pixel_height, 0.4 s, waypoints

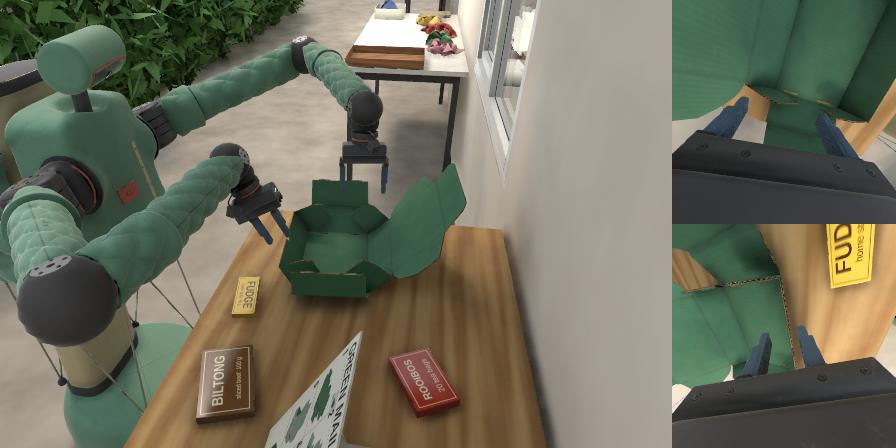R -140 643 975, 45 89 -2, -89 45 1, 37. L 71 611 1149, 0 99 -17, -100 -1 -1, 94. Base. Camera 753, 0 53 85, 100 0 0

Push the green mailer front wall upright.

R276236102501506499500 L363189138499508500500 B500500500
